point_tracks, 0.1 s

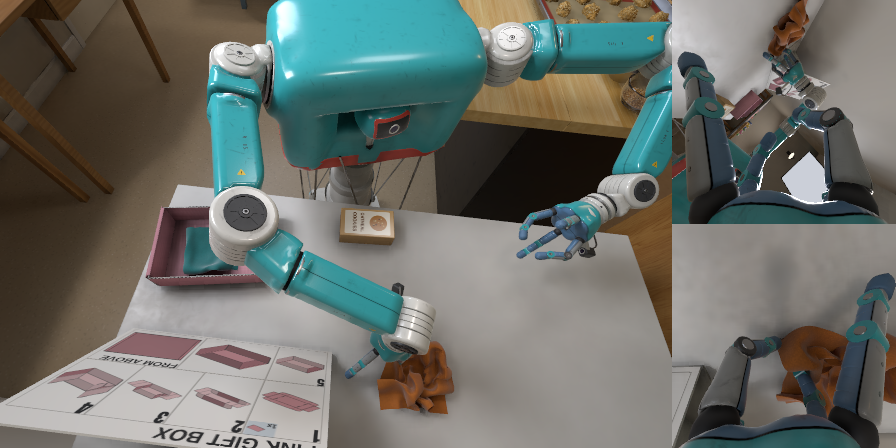R 102 253 677, -5 47 88, 60 72 -35, 13, tips 0 -13 123, 94 0 110, 0 13 123, -96 0 109. L 385 41 631, -87 49 -2, 46 80 -39, 30, tips 0 22 123, 92 0 112, 0 -22 123, -96 0 109. Base. Camera 1488, 5 -46 -88
0: (395.7, 334.2, 0.571)
1: (378.6, 337.0, 0.683)
2: (388.8, 350.3, 0.671)
3: (0.000, -0.013, 0.123)
4: (0.094, 0.000, 0.110)
5: (0.000, 0.013, 0.123)
6: (-0.096, 0.000, 0.109)
10: (584.9, 213.6, 0.633)
11: (541.2, 254.5, 0.621)
12: (523.4, 233.5, 0.641)
13: (0.000, 0.022, 0.123)
14: (0.092, 0.000, 0.112)
15: (0.000, -0.022, 0.123)
16: (-0.096, 0.000, 0.109)
base: (0.000, 0.000, 0.000)

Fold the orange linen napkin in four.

0: (395.7, 334.0, 0.572)
1: (378.6, 336.7, 0.684)
2: (388.5, 350.3, 0.672)
4: (0.096, 0.000, 0.108)
6: (-0.096, 0.000, 0.108)
10: (584.9, 213.6, 0.633)
11: (541.3, 254.6, 0.621)
12: (523.4, 233.4, 0.641)
14: (0.096, 0.000, 0.108)
